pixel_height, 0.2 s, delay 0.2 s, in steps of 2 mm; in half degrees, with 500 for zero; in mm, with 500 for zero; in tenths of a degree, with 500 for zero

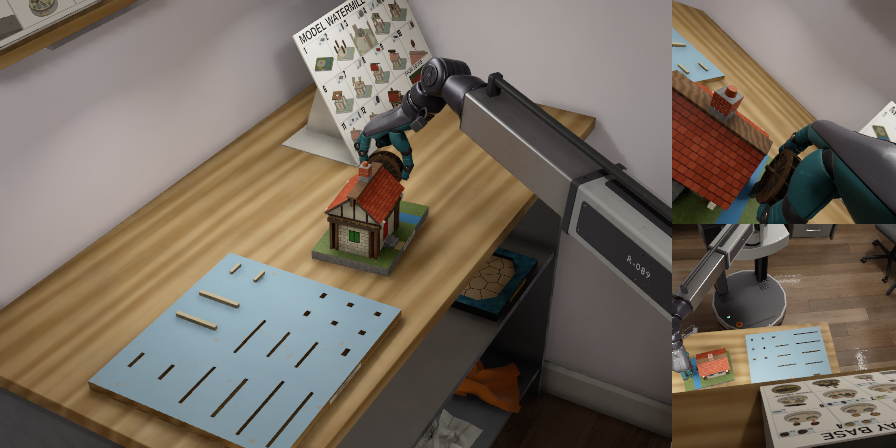R 74 991 1660, 0 100 0, -90 0 43, 66, tips 16 3 123, 24 84 123, 7 85 123, -8 29 65, -17 31 57. Base. Camera 1954, -1 56 83, 100 2 0

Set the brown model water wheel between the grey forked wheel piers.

R380169481501499500485t500519499i499489500m500488498r500500500l501500501
